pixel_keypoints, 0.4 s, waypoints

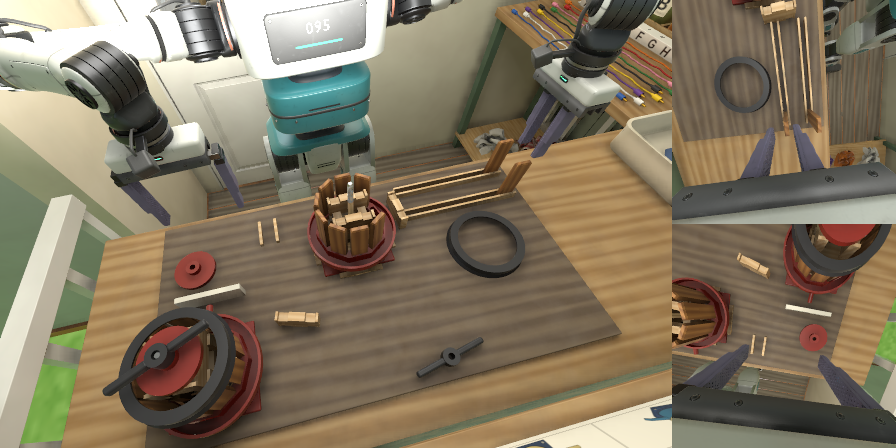R -252 -29 563, 6 54 84, -96 25 -9, 128. L 418 -169 636, 6 55 84, -25 -80 54, 34. Base. Camera 664, -5 -54 -84

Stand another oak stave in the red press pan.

R333408501405461501326490501 L722327558685383548699408551 B500500500
